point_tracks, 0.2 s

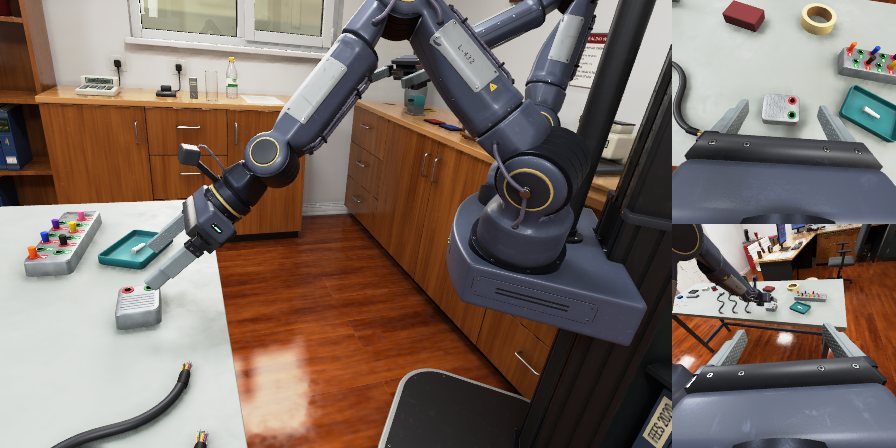R 113 -318 904, -77 46 -45, -61 -31 73, 110. L -262 53 596, -76 65 -1, -36 -40 84, 100. Camera 396, 9 -91 -40
0: (422.1, 64.1, 0.958)
1: (407.5, 81.2, 0.857)
2: (366.2, 78.3, 0.952)
10: (218.5, 205.7, 0.598)
11: (156.5, 241.0, 0.647)
12: (155.5, 280.6, 0.546)

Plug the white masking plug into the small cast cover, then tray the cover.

0: (422.1, 64.2, 0.958)
1: (407.5, 81.2, 0.857)
2: (366.2, 78.3, 0.951)
10: (215.0, 211.8, 0.599)
11: (153.1, 246.9, 0.648)
12: (152.3, 287.4, 0.547)
